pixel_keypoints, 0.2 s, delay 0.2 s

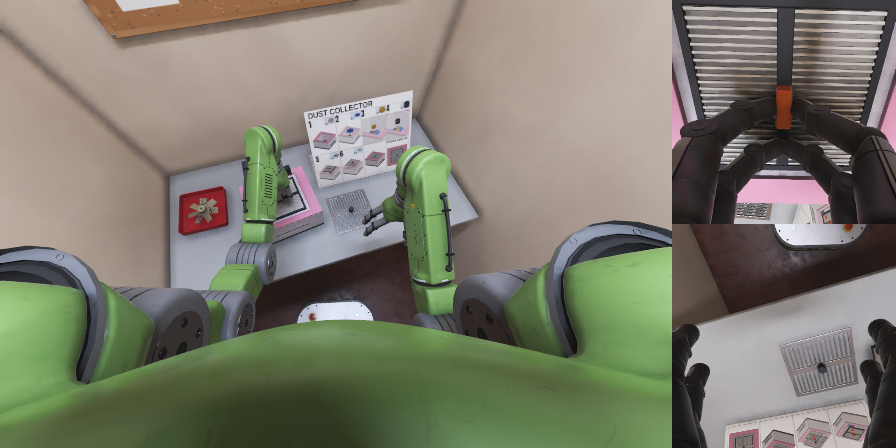R 160 6 645, 0 42 91, -100 4 -2, 126, tips 18 -74 147, 18 74 147, -18 74 147, -18 -74 147. L -189 -106 808, 0 41 91, -41 -83 38, 6, tips 19 11 146, 18 -12 146, -18 -5 145, -18 5 145. Base. Camera 1622, 0 -41 -91

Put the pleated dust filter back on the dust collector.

R565471500579500500529503500 L441431530448458523449462528t500485493i500523488m500519489r500481489 B500500500
